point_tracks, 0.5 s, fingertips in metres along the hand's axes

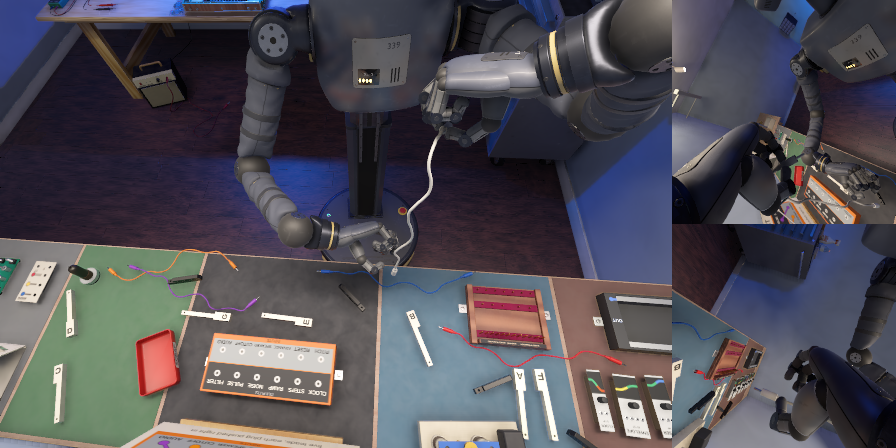R 121 84 725, 70 71 2, 68 -67 30, 15, tips 17 26 107, 17 68 108, 6 44 74, -10 40 66, -21 39 60. L 135 -116 436, -28 59 75, 78 60 -17, 0, tips 19 -35 107, 19 -55 107, 7 -45 62, -10 -43 56, -22 -42 51. Base. Camera 944, -6 -46 -88
0: (351.7, 222.3, 0.722)
1: (384.9, 266.9, 0.720)
2: (394.8, 255.7, 0.730)
3 thumb: (0.017, 0.026, 0.107)
4 index: (0.017, 0.068, 0.108)
5 middle: (0.006, 0.044, 0.074)
6 ring: (-0.010, 0.040, 0.066)
7 little: (-0.021, 0.039, 0.060)
10: (496.1, 44.3, 0.346)
11: (443.2, 139.3, 0.435)
12: (430.6, 131.0, 0.438)
13 thumb: (0.019, -0.035, 0.107)
14 index: (0.019, -0.055, 0.107)
15 middle: (0.007, -0.045, 0.062)
16 ring: (-0.010, -0.043, 0.056)
17 little: (-0.022, -0.042, 0.051)
base: (0.000, 0.000, 0.000)

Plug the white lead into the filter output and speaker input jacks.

0: (344.7, 218.4, 0.725)
1: (379.2, 262.6, 0.707)
2: (389.8, 251.2, 0.718)
10: (495.3, 43.5, 0.346)
11: (442.7, 138.7, 0.435)
12: (430.0, 130.4, 0.438)
13 thumb: (0.020, -0.048, 0.101)
14 index: (0.022, -0.042, 0.097)
16 ring: (-0.010, -0.042, 0.056)
17 little: (-0.021, -0.042, 0.051)
